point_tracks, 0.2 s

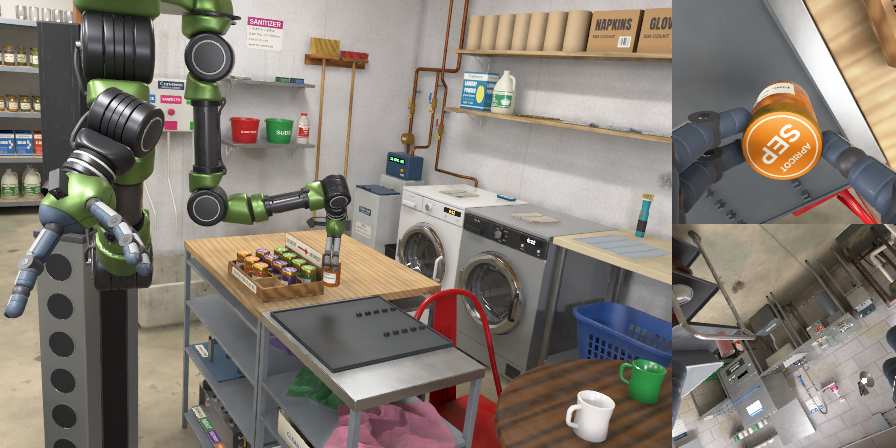R -284 63 643, 26 77 -59, 93 -35 -5, 126, tips 0 -75 146, 12 74 147, -12 74 147. L -8 112 1721, -7 97 25, 12 -24 96, 41, tips 0 29 145, 12 -29 146, -12 -28 146. Base. Camera 1549, 8 -96 -25
0: (76.6, 199.2, 0.714)
1: (15.7, 303.3, 0.647)
2: (137.3, 257.3, 0.640)
3: (0.000, -0.075, 0.146)
4: (0.012, 0.074, 0.147)
5: (-0.012, 0.074, 0.147)
10: (335.3, 221.6, 1.691)
11: (333.6, 258.0, 1.750)
12: (330.9, 264.3, 1.691)
13: (0.000, 0.029, 0.145)
14: (0.012, -0.029, 0.146)
15: (-0.012, -0.028, 0.146)
base: (0.000, 0.000, 0.000)

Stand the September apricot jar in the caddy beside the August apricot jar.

0: (76.3, 199.1, 0.714)
1: (15.4, 303.3, 0.647)
2: (136.9, 257.2, 0.640)
10: (323.0, 213.1, 1.703)
11: (319.5, 250.3, 1.754)
12: (320.6, 255.0, 1.710)
13: (0.000, 0.015, 0.141)
14: (0.012, -0.017, 0.143)
15: (-0.012, -0.017, 0.143)
